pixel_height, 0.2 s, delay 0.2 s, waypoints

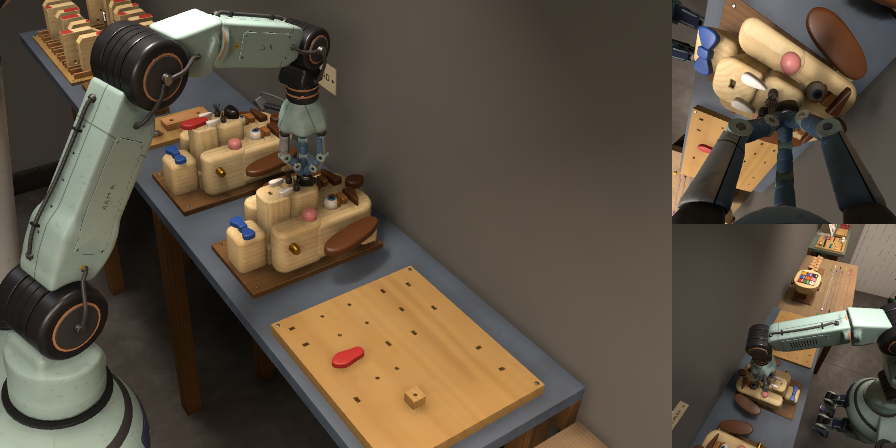R -48 791 1250, 0 100 1, 84 -1 55, 0, tips 0 -6 146, 6 4 145, -5 4 145. Base. Camera 957, 1 59 80, 100 -2 0

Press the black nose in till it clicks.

R300157186499500500500t500503499i496497500m503497500 B500500500
